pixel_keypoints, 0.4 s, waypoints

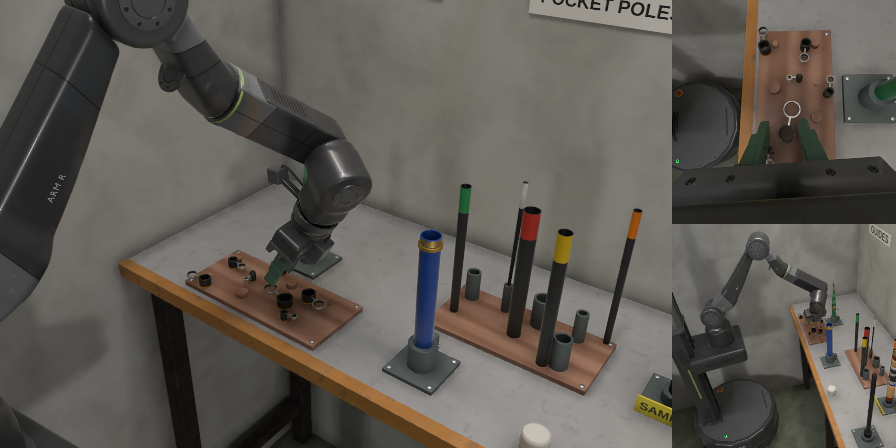R -88 74 1108, -42 62 67, 54 -42 73, 34. Camera 691, 0 -87 -49

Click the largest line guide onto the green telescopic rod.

R473501502435581502455557502
